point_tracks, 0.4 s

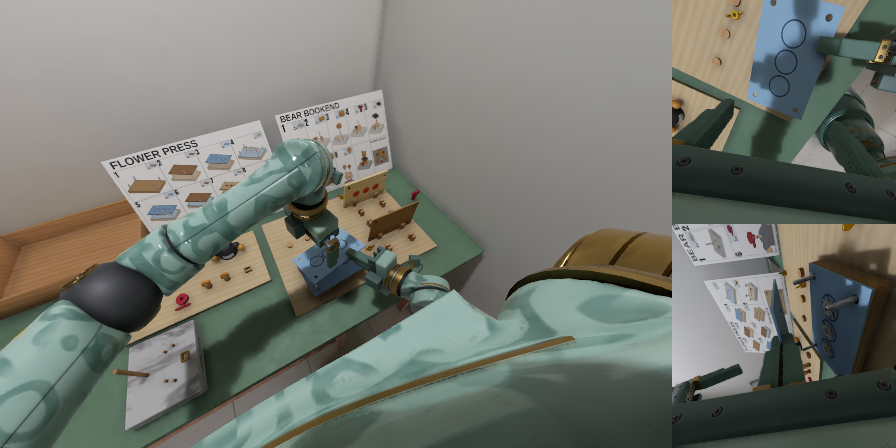R 41 79 582, -72 -33 61, 18 76 63, 1. L -49 44 493, 0 61 79, 68 58 -45, 110. Base. Camera 1441, 0 -61 -79
0: (391.1, 275.3, 0.509)
1: (350.1, 250.6, 0.575)
2: (351.2, 256.1, 0.589)
10: (307.7, 206.5, 0.399)
11: (332.6, 262.5, 0.464)
12: (295.2, 225.5, 0.523)
base: (0.000, 0.000, 0.000)

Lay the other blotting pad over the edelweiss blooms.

0: (386.6, 292.7, 0.530)
1: (351.2, 259.7, 0.589)
2: (351.3, 264.0, 0.604)
10: (307.7, 206.4, 0.399)
11: (332.6, 262.5, 0.464)
12: (295.2, 225.5, 0.523)
